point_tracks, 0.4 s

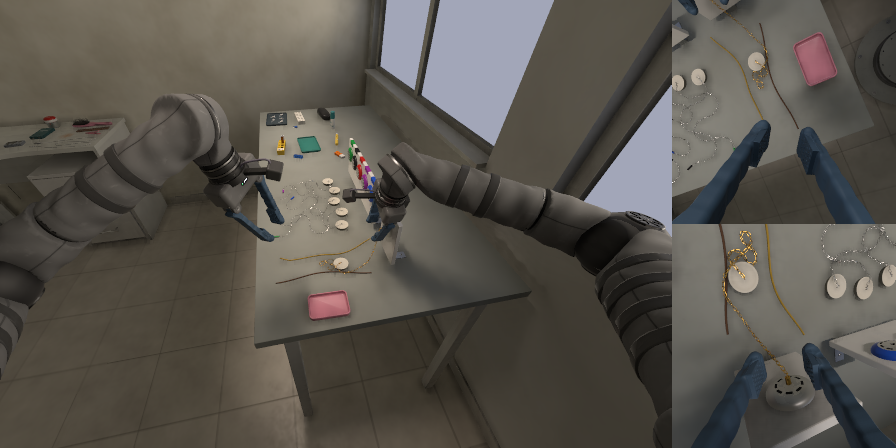R 107 9 735, -8 45 89, -19 -88 43, 40. L -140 6 580, 27 59 76, -37 79 -49, 30. Camera 1434, 0 -75 -66
0: (385.4, 203.6, 0.628)
1: (377.4, 236.4, 0.722)
2: (371.7, 216.8, 0.748)
10: (239.3, 186.8, 0.489)
11: (263.9, 235.2, 0.568)
12: (275.2, 216.5, 0.593)

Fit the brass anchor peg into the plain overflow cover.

0: (372.3, 193.2, 0.575)
1: (366.5, 233.8, 0.665)
2: (358.9, 205.9, 0.699)
10: (239.4, 186.8, 0.489)
11: (264.0, 235.2, 0.568)
12: (275.3, 216.5, 0.593)
